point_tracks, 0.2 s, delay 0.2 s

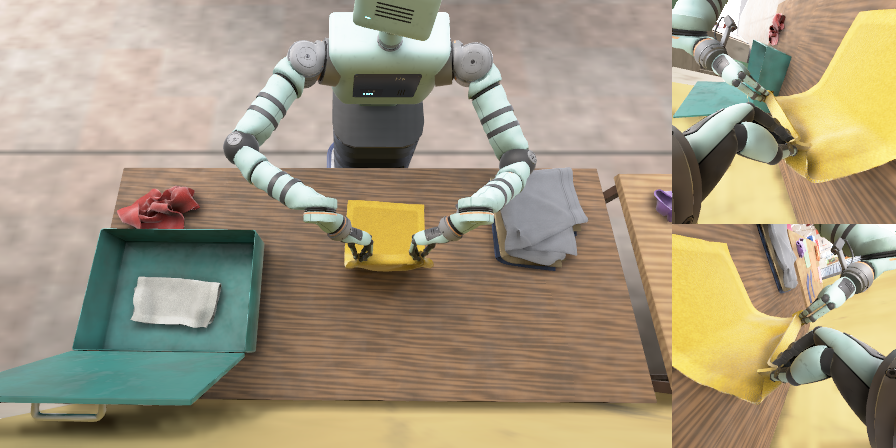R 62 84 976, 0 70 72, 100 2 -2, 1, tips 12 32 106, 18 46 106, 3 45 107. L 227 84 975, 0 69 72, 100 0 0, 0, tips 12 -34 104, 18 -44 105, 4 -44 106. Base. Camera 1135, -1 -33 -94
0: (359.9, 223.3, 0.890)
1: (354.0, 254.2, 0.976)
2: (361.8, 254.3, 0.976)
3: (0.012, 0.032, 0.106)
4: (0.018, 0.046, 0.106)
5: (0.003, 0.045, 0.107)
10: (427.4, 223.4, 0.889)
11: (423.1, 254.2, 0.975)
12: (415.6, 254.2, 0.975)
13: (0.012, -0.034, 0.104)
14: (0.018, -0.044, 0.105)
15: (0.004, -0.044, 0.106)
base: (0.000, 0.000, 0.000)

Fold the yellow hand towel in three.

0: (359.7, 241.1, 0.901)
1: (354.1, 269.6, 0.988)
2: (361.5, 269.7, 0.988)
3: (0.018, 0.070, 0.084)
4: (0.016, 0.022, 0.092)
5: (0.005, 0.028, 0.098)
10: (426.4, 241.3, 0.899)
11: (422.3, 269.6, 0.987)
12: (414.9, 269.7, 0.987)
13: (0.018, -0.066, 0.085)
14: (0.016, -0.023, 0.093)
15: (0.004, -0.029, 0.098)
